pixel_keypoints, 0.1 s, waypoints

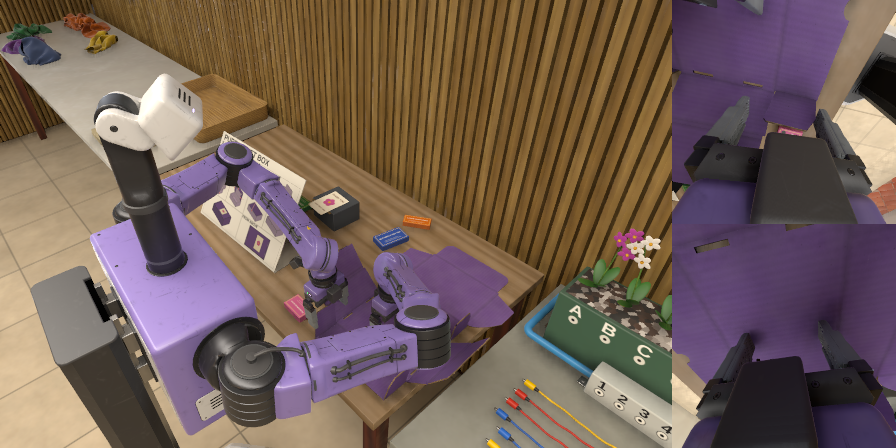R 141 269 1295, 3 77 63, 74 -44 51, 93. L -20 224 1275, 8 74 67, -73 50 -47, 94. Base. Camera 1043, -3 -78 -63

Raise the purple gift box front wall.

R554607503538671504566638501 L498561498486628498517591498 B500500500
